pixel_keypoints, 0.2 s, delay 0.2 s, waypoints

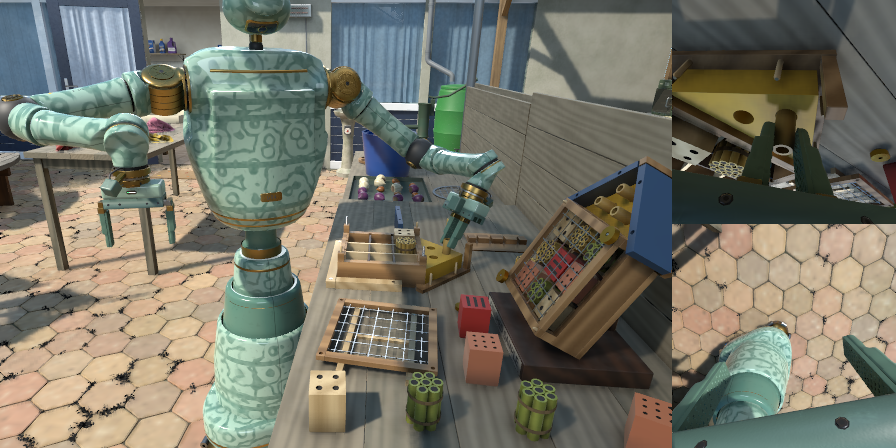R -404 31 933, -2 94 34, -98 5 -18, 110. L 290 46 1155, -42 90 13, 42 31 -85, 19. Base. Camera 514, 1 -94 -34

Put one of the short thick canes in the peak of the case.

R297437501338517500273523501 L632467502615533506607526499 B500500500
